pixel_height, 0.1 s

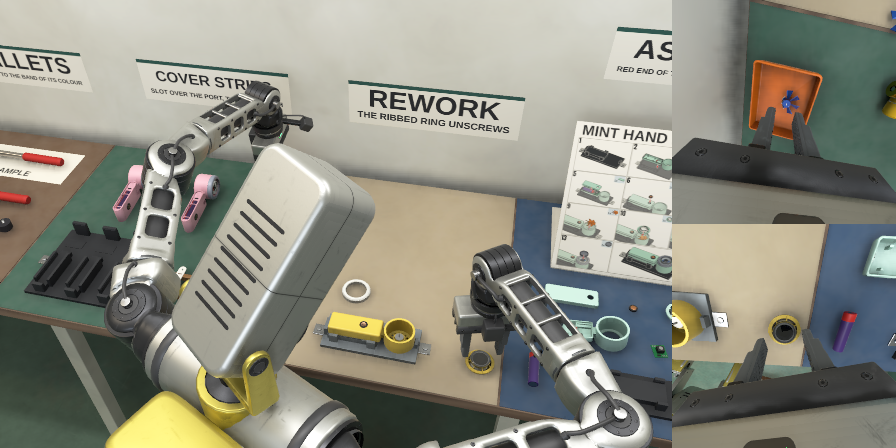R 220 955 685, 0 100 0, 100 0 5, 50. L -175 932 1189, 4 99 15, -26 16 -95, 25. Base. Camera 1004, -3 69 73, 100 4 0

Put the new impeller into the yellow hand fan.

R481347049 L276166072500500500505 B500500500
